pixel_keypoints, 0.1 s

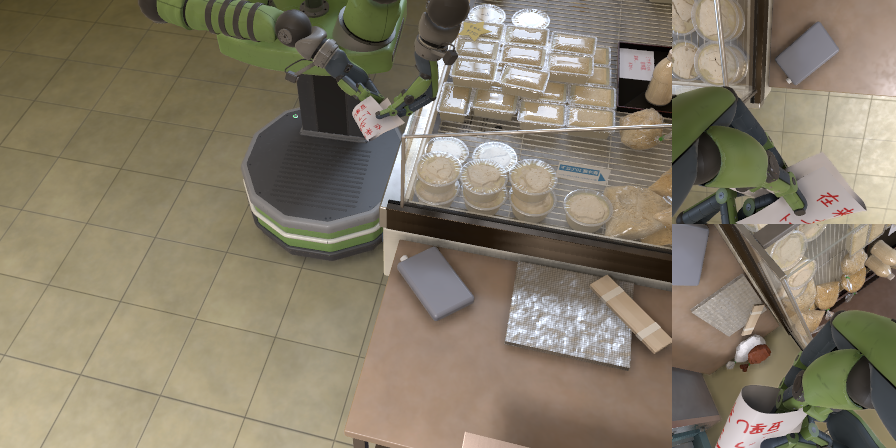R 83 -235 1501, 48 74 -48, 68 3 73, 0, tips 13 37 145, 16 48 145, 6 36 67. L 103 -223 1474, -76 60 27, -55 -35 -76, 0, tips 16 -27 146, 15 -42 145, 6 -35 78. Camera 2183, -6 -62 -79

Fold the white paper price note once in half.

R511277501535330501542332501t502511499i501486492m501500500 L595280500546333500551340500t500485499i504516492m500500496
